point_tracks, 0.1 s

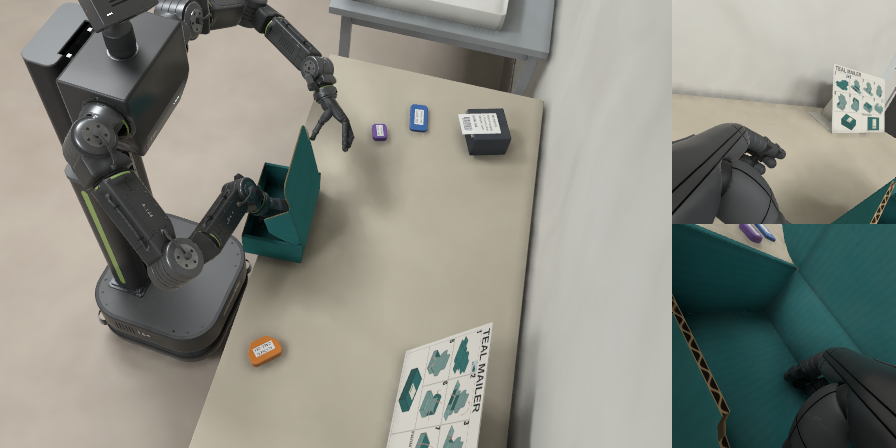R -151 -9 1849, -4 53 84, 97 -17 15, 81, tips 12 -7 103, 18 88 105, 3 89 105, -11 90 102, -24 88 86. L -19 -217 1802, -33 94 1, -93 -32 15, 77, tips 12 4 104, 18 -86 105, 3 -85 106, -11 -85 102, -23 -83 88. Base. Camera 2373, 6 -54 -84
0: (277.5, 194.4, 1.747)
1: (260.7, 222.9, 1.841)
2: (297.3, 216.5, 1.856)
3: (0.012, -0.007, 0.103)
4: (0.018, 0.088, 0.105)
5: (0.003, 0.089, 0.105)
6: (-0.011, 0.090, 0.102)
7: (-0.024, 0.088, 0.086)
10: (342.8, 97.6, 1.801)
11: (310.9, 135.1, 1.809)
12: (345.2, 146.4, 1.794)
13: (0.012, 0.004, 0.104)
14: (0.018, -0.086, 0.105)
15: (0.003, -0.085, 0.106)
16: (-0.011, -0.085, 0.102)
17: (-0.023, -0.083, 0.088)
base: (0.000, 0.000, 0.000)

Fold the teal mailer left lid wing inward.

0: (277.7, 195.8, 1.752)
1: (262.2, 223.6, 1.846)
2: (294.4, 218.4, 1.861)
3: (0.013, -0.006, 0.103)
4: (0.018, 0.089, 0.104)
5: (0.004, 0.081, 0.107)
6: (-0.011, 0.091, 0.102)
10: (333.6, 101.3, 1.800)
11: (300.8, 138.3, 1.808)
12: (336.0, 150.2, 1.793)
13: (0.013, 0.008, 0.104)
14: (0.018, -0.086, 0.106)
17: (-0.023, -0.085, 0.087)
